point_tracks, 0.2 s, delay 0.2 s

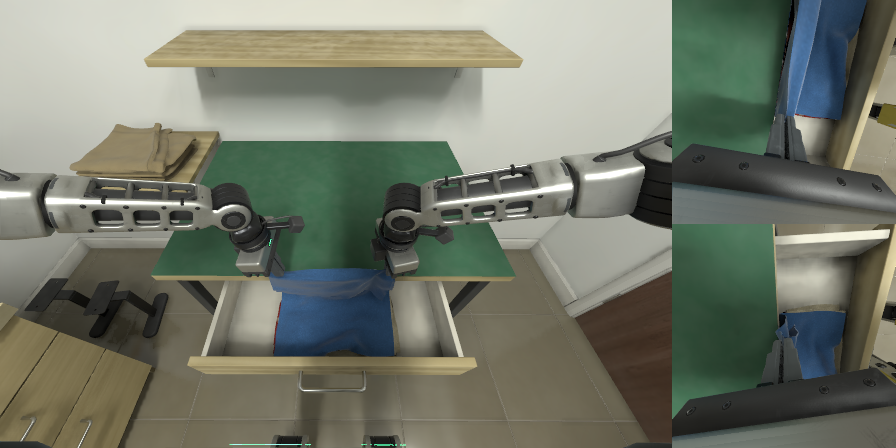R 121 100 557, 7 60 79, 19 77 -60, 2. L -129 102 557, 19 62 76, -7 78 -62, 2. Base. Head 0 50. Camera 1349, 0 -64 -77
0: (395.6, 237.7, 0.461)
1: (387.4, 263.2, 0.563)
2: (390.7, 272.0, 0.550)
10: (254.1, 237.8, 0.465)
11: (276.5, 273.0, 0.550)
12: (278.6, 264.1, 0.564)
base: (0.000, 0.000, 0.000)
head: (0.002, 0.872)

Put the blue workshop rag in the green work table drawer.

0: (396.1, 251.7, 0.463)
1: (387.7, 276.7, 0.562)
2: (390.7, 284.7, 0.550)
10: (254.6, 251.2, 0.466)
11: (276.6, 285.4, 0.549)
12: (278.7, 276.3, 0.563)
